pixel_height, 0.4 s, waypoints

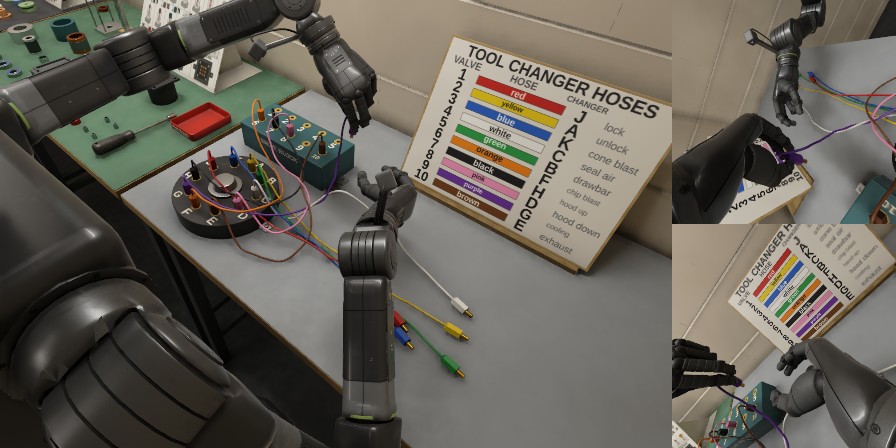R 72 490 578, -37 17 91, 92 21 33, 30, tips 15 24 124, 24 69 125, 6 69 125, -10 40 66, -21 39 60. L 37 436 670, 30 94 17, -49 0 87, 6, tips 14 -35 124, 24 -57 126, 6 -54 125, -10 -43 56, -22 -42 51. Base. Camera 645, 0 73 68, 100 0 0

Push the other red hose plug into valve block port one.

R380198140470490480489t500505500i500494500m500493500r500500500l500500500 L339113204500464499494t504485495i497513495m500504498r500500500l501500500 B500500500
